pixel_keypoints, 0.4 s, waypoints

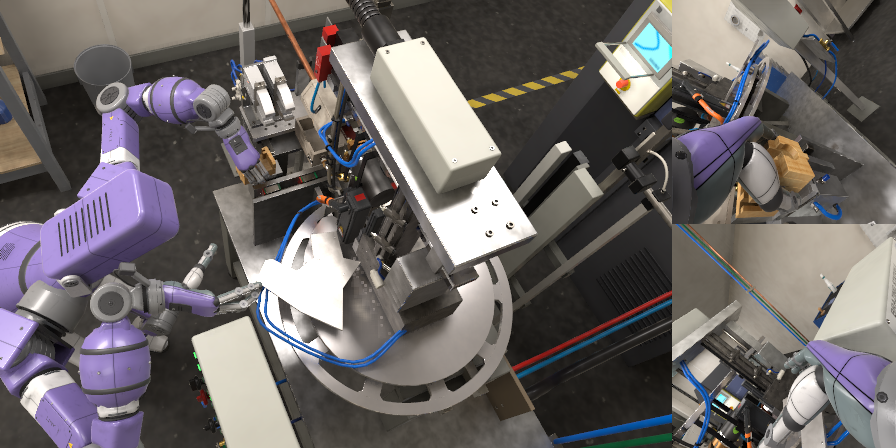R -195 85 1034, 61 -56 56, 76 63 -19, 96, tips 15 -12 123, 21 106 124, 4 106 125, -13 107 122. L -225 -142 1457, 20 31 93, -48 -79 37, 52, tips 14 -11 124, 21 -78 125, 4 -79 125, -12 -79 121. Camera 1573, 13 -45 -88

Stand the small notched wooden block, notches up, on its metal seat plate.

R350626500 L403389509415406506424430510t499484498i500509499m500504499r500502500
